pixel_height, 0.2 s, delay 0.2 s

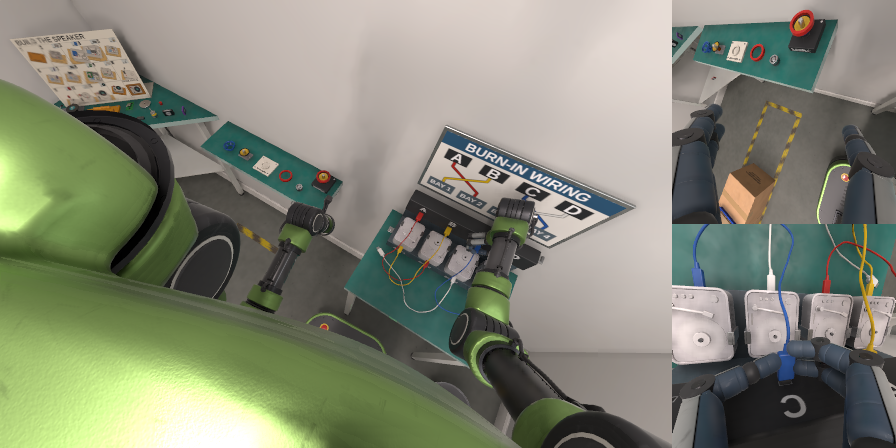R 461 843 295, -26 96 3, -87 -25 42, 7, tips 0 -11 127, 12 11 130, -12 15 131. L -82 817 413, -28 77 57, 85 48 -22, 126, tips 0 75 145, 12 -74 147, -12 -74 147. Base. Camera 998, 0 91 43, 100 0 0

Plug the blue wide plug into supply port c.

R476246158500500500493t500513492i500490494m500487493 L311215181i500500500m500500500 B500500500
